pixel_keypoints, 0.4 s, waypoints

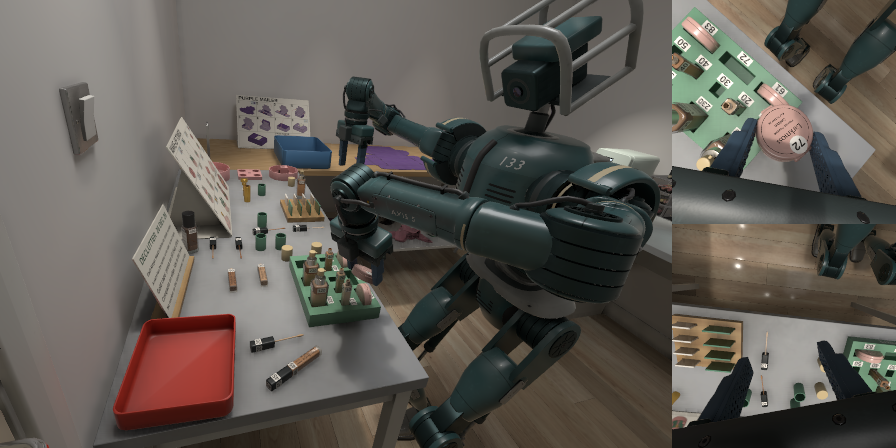R 43 -174 1004, -10 90 43, 60 41 -69, 68. L 57 93 679, 13 72 68, 71 41 -57, 55. Base. Camera 1305, 11 -90 -43

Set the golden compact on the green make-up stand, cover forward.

R519349500 L537461620534550567517526569 B500500500
